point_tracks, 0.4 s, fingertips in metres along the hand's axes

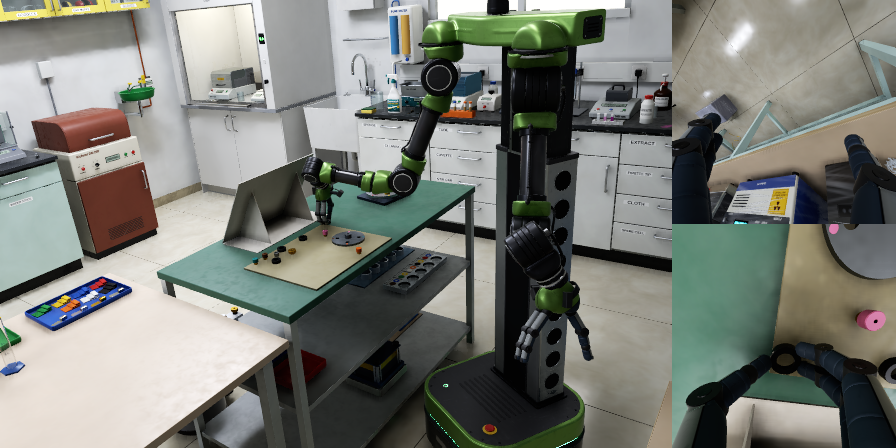R -37 -19 2239, 9 93 37, -39 37 -84, 25, tips 0 -22 144, 12 20 146, -12 21 146. L 451 267 1167, -4 100 2, 98 3 18, 126, tips 0 75 145, 12 -74 147, -12 -74 147. Base. Camera 848, -9 -92 -37
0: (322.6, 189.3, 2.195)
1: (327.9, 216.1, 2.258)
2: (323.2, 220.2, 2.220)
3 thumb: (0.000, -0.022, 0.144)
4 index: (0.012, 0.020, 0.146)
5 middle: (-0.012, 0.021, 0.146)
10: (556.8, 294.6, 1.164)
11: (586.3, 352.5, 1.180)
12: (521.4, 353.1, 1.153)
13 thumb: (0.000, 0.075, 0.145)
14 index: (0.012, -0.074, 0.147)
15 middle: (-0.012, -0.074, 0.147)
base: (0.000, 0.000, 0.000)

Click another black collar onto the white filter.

0: (336.6, 174.0, 2.262)
1: (341.2, 201.1, 2.318)
2: (337.5, 203.6, 2.294)
3 thumb: (0.000, -0.015, 0.142)
4 index: (0.012, 0.016, 0.145)
5 middle: (-0.012, 0.015, 0.144)
10: (557.0, 294.6, 1.164)
11: (586.5, 352.4, 1.180)
12: (521.6, 353.1, 1.153)
